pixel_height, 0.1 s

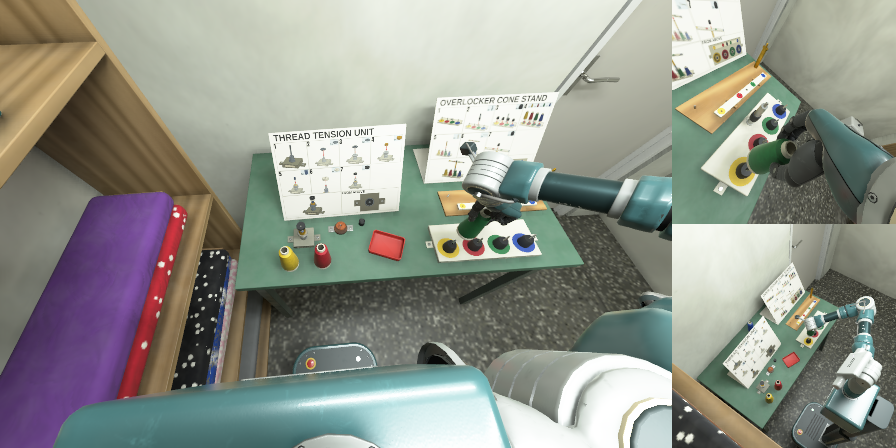R 387 550 337, 0 100 0, 99 0 15, 35, tips 15 21 124, 24 71 125, 6 71 125, -10 43 56, -22 42 51. Base. Head -5 60. Camera 758, 0 87 50, 100 0 0

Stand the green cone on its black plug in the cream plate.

R501214208500503499485t501512498i499495499m500493498r500500500l500500500 B500500500 E500499
